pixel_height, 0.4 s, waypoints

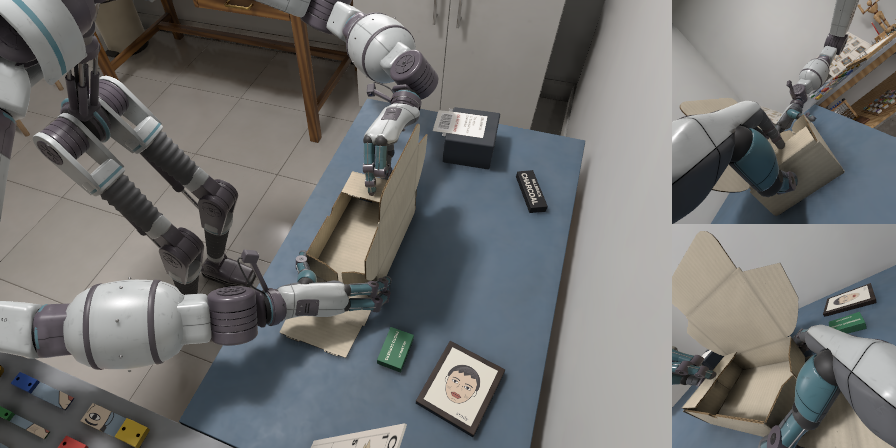R -53 848 571, 33 47 82, 92 5 -40, 119, tips 22 -27 142, 29 146 141, 7 146 144. L 25 803 756, -12 83 -55, 38 55 74, 29, tips 22 -24 153, 22 -92 155, 8 -54 93. Base. Camera 881, -6 78 63, 100 8 0

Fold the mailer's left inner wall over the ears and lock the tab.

R343268032500500500500t504497498i500499501m500499501 L376187068530496488490t500494500i501508498m500500495 B500500500
